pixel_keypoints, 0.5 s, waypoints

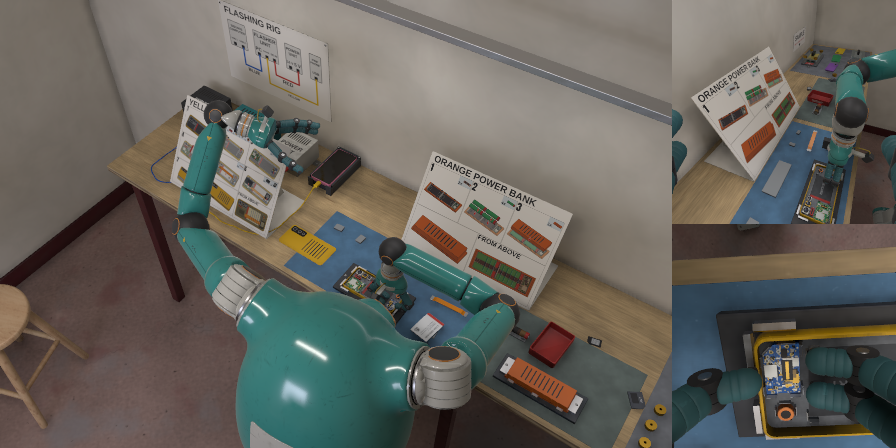R 152 222 1909, 4 65 76, -80 -43 41, 25, tips 0 -22 129, 12 21 131, -12 21 131. L -77 -193 1749, 94 35 5, -25 76 -60, 126, tips 0 75 145, 12 -74 147, -12 -74 147. Base. Camera 1609, -3 -66 -75

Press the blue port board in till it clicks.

R554584491564620497550608496t500500500i500500500m500500500 L425360500461416500477356500 B500500500
